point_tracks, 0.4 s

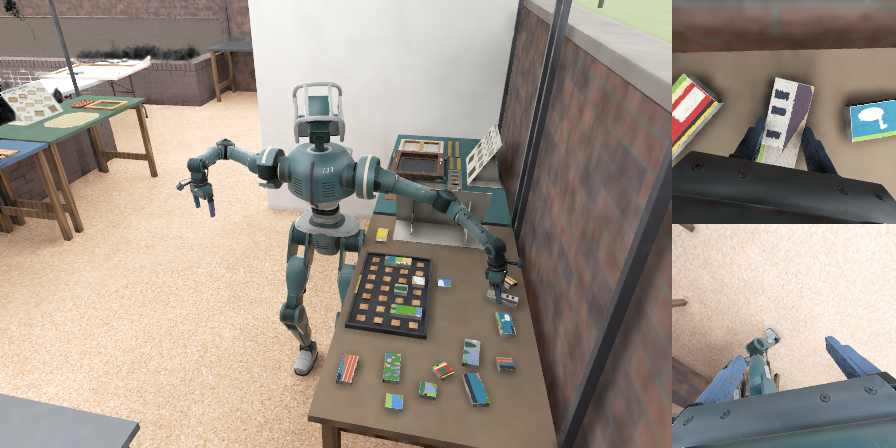R -568 -62 1990, 2 86 51, -71 -34 61, 110. L 638 277 1779, 22 90 37, -48 43 -77, 49. Base. Camera 1983, -1 -86 -50
0: (199.4, 183.7, 1.930)
1: (212.3, 213.6, 1.951)
2: (196.3, 203.9, 2.030)
10: (496.6, 267.6, 1.734)
11: (497.7, 299.3, 1.752)
12: (501.2, 289.6, 1.805)
base: (0.000, 0.000, 0.000)

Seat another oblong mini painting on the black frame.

10: (493.0, 254.8, 1.703)
11: (495.2, 286.4, 1.726)
12: (496.8, 277.5, 1.775)
